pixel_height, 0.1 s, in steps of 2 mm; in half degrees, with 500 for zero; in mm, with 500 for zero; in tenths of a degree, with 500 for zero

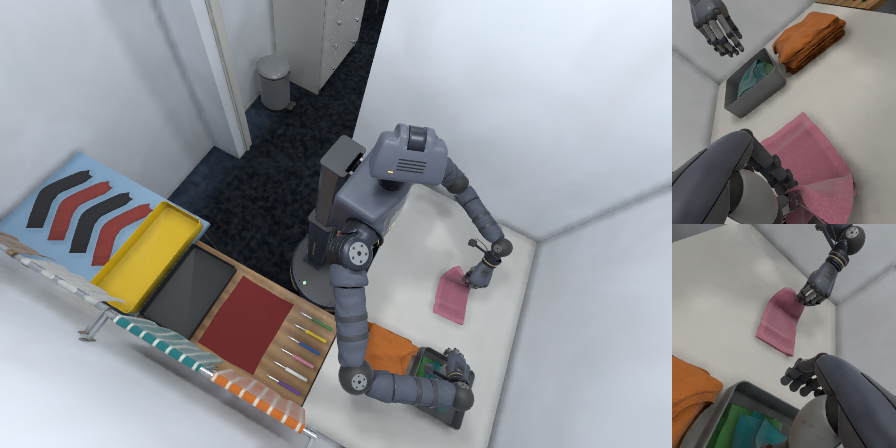R 518 1127 -64, 2 99 -12, 58 9 81, 70, tips 15 4 124, 21 89 125, 4 89 125, -12 90 121, -28 92 108. L 704 1208 262, 1 100 3, 40 -3 92, 0, tips 15 -31 123, 21 -46 124, 5 -46 125, -12 -47 122, -28 -49 109. Base. Camera 2085, 11 92 38, 99 -12 0

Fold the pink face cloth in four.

R442364479i500500500m500501500r500500500l500500500 L464283442507500497500t506457477i496523487m500512492l500499500 B500500500
